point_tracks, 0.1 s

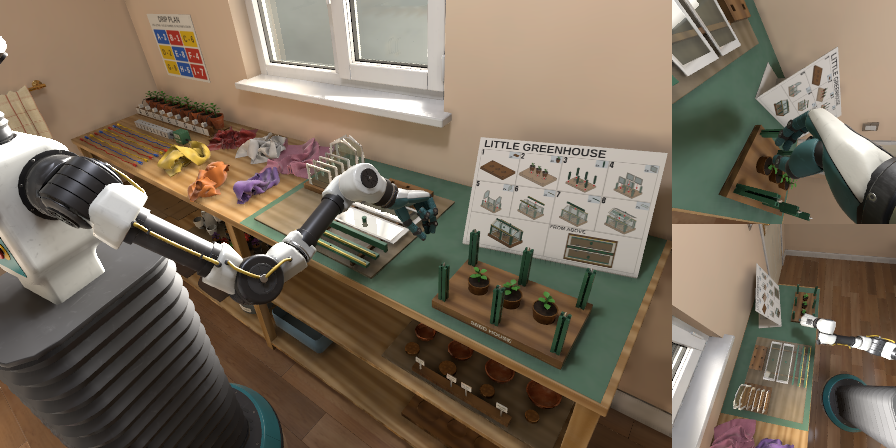R 218 18 1026, 52 84 17, 68 -52 51, 12, tips 15 33 125, 24 60 125, 7 61 125, -10 40 66, -21 39 59. Base. Camera 1555, -13 -81 -58
0: (400.2, 188.5, 1.005)
1: (420.6, 234.1, 1.017)
2: (428.2, 227.1, 1.034)
3: (0.015, 0.033, 0.125)
4: (0.024, 0.060, 0.125)
5: (0.007, 0.061, 0.125)
6: (-0.010, 0.040, 0.066)
7: (-0.021, 0.039, 0.059)
base: (0.000, 0.000, 0.000)

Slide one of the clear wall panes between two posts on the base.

0: (399.9, 188.2, 1.005)
1: (420.2, 234.0, 1.017)
2: (428.1, 226.7, 1.034)
5: (0.007, 0.061, 0.126)
6: (-0.010, 0.040, 0.067)
7: (-0.021, 0.039, 0.060)
base: (0.005, 0.015, 0.058)
